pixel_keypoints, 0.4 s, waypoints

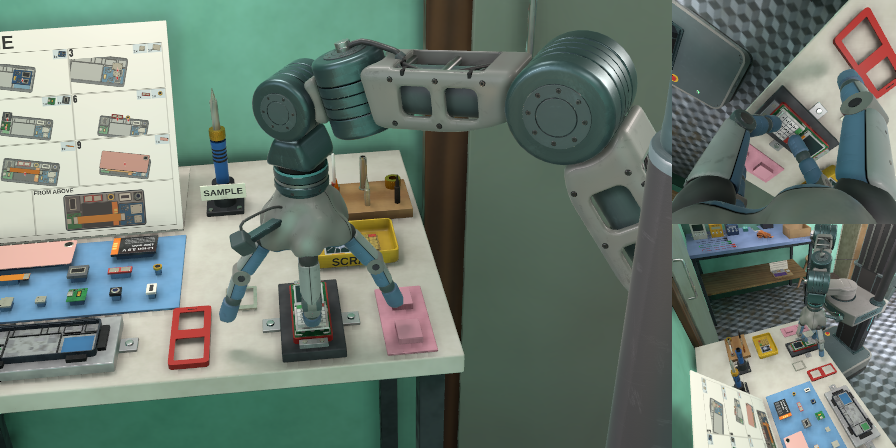R -30 94 1101, 5 85 52, -8 -51 85, 20, tips 0 -18 158, 97 0 156, 0 21 157, -99 0 155. Base. Camera 705, -4 -85 -52

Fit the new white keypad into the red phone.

R468491502475630508473612496t500511494i500500500m500484492r501500500 B500500500
